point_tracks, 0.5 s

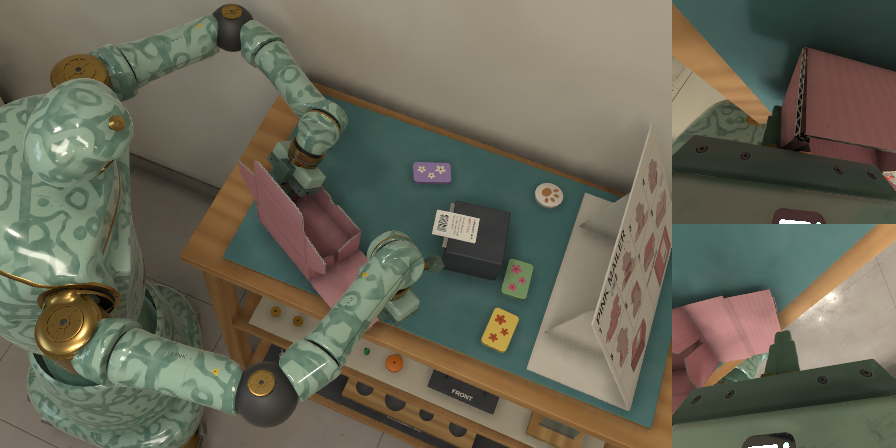R 84 161 1367, -4 50 87, 61 70 -37, 0. L -121 -40 1512, -47 70 53, 61 69 -38, 9. Base. Camera 1358, 1 -49 -87
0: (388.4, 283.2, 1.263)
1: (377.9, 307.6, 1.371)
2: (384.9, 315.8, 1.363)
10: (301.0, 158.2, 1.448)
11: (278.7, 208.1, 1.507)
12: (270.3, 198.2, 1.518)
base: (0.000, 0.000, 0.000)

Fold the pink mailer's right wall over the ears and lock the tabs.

0: (391.9, 300.4, 1.313)
1: (383.2, 322.3, 1.421)
2: (390.5, 330.1, 1.414)
10: (297.9, 160.3, 1.445)
11: (275.9, 210.0, 1.504)
12: (269.7, 203.5, 1.511)
